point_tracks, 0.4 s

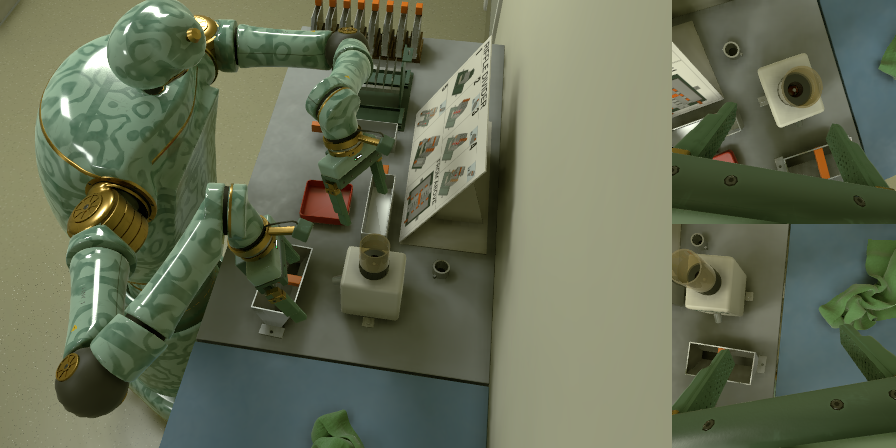R -68 100 1125, 42 57 71, 12 74 -67, 110. L 51 -40 1280, 27 78 56, -67 57 -47, 94. Base. Camera 1238, -2 -61 -79
0: (256.8, 243.7, 1.040)
1: (290.5, 253.5, 1.168)
2: (297.1, 316.8, 1.082)
10: (345.5, 147.3, 1.213)
11: (342.0, 219.2, 1.253)
12: (382.0, 185.0, 1.307)
base: (0.000, 0.000, 0.000)

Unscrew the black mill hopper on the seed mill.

0: (256.9, 244.4, 1.040)
1: (290.5, 254.0, 1.168)
2: (297.2, 317.4, 1.082)
10: (372.1, 178.2, 1.171)
11: (349.1, 231.8, 1.254)
12: (400.5, 216.4, 1.268)
